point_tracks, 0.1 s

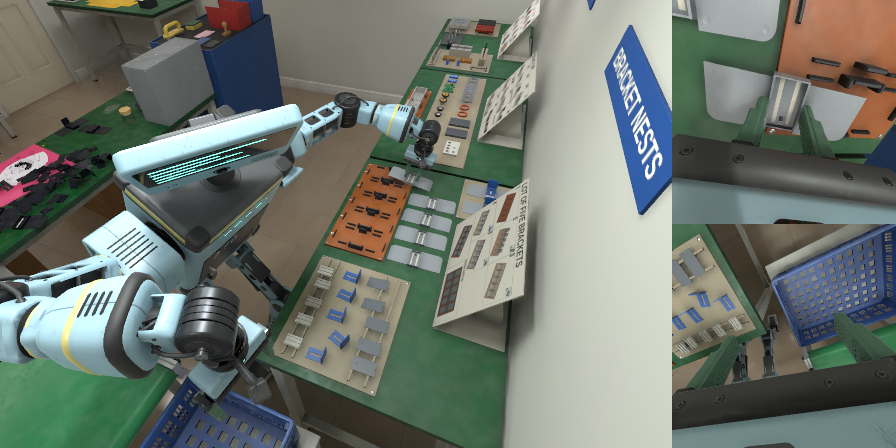R -155 267 596, 3 68 73, -54 63 -56, 110. L 303 -192 1390, -13 62 77, -91 -39 16, 36. Base. Camera 923, -3 -68 -73
0: (226.1, 350.0, 0.508)
1: (268.8, 347.7, 0.632)
2: (216.5, 414.9, 0.559)
10: (420.8, 151.4, 1.297)
11: (404.5, 172.2, 1.394)
12: (417.7, 177.5, 1.385)
base: (0.000, 0.000, 0.000)

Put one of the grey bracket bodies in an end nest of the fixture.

0: (226.0, 349.9, 0.508)
1: (268.7, 347.7, 0.632)
2: (216.5, 414.8, 0.559)
10: (418.5, 146.3, 1.286)
11: (403.3, 168.3, 1.382)
12: (415.5, 172.9, 1.373)
